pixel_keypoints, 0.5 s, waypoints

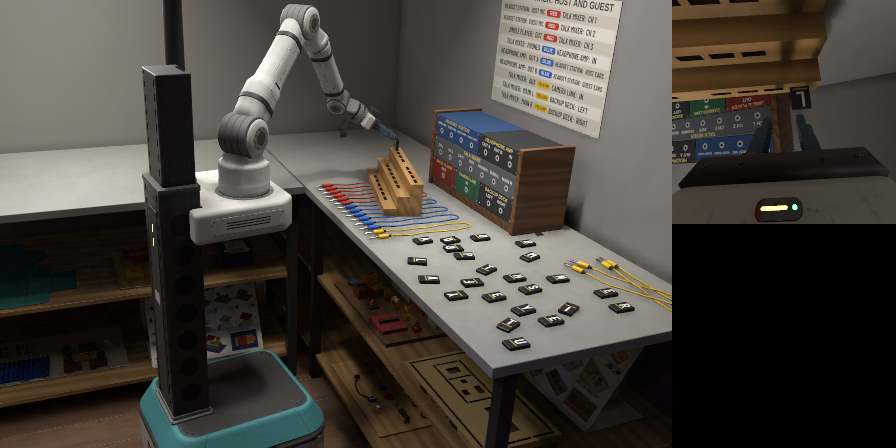R 190 -312 2448, 82 46 34, -15 -39 91, 35. Base. Camera 796, 3 -93 -38

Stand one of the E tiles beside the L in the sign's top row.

R561357418583402426575391430
